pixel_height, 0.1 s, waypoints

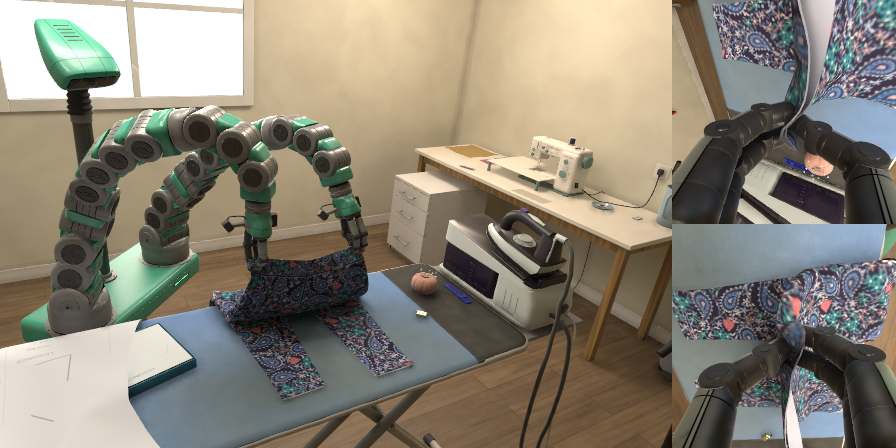R -147 594 1071, 0 100 1, -47 -1 88, 0, tips 0 -1 144, 12 13 146, -12 14 145. L 102 594 1203, 36 90 -25, -39 38 83, 0, tips 0 14 144, 12 1 145, -12 1 145. Camera 805, 3 40 92, 100 -7 0

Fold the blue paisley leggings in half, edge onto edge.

R264297153500500500500t500522485i500480491m500482492 L366275155498499492500t500479488i500516490m500517489
